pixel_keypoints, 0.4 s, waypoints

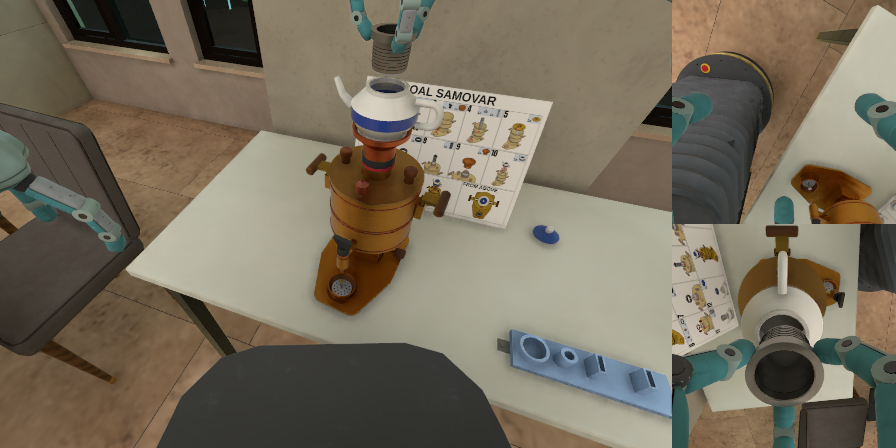R 74 -246 383, 0 68 74, -84 40 -37, 51, tips 0 -33 146, 29 17 146, -30 17 146. L -317 25 331, 0 67 74, -60 -59 54, 118, tips 0 67 147, 58 -34 147, -58 -33 147. Base. Camera 571, 0 -67 -74

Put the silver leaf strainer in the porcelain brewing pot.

R571088514570214504538226519t500513496i483490494m517490494 L125396499209478502221602496t500501500i499500500m500500500 B500500501
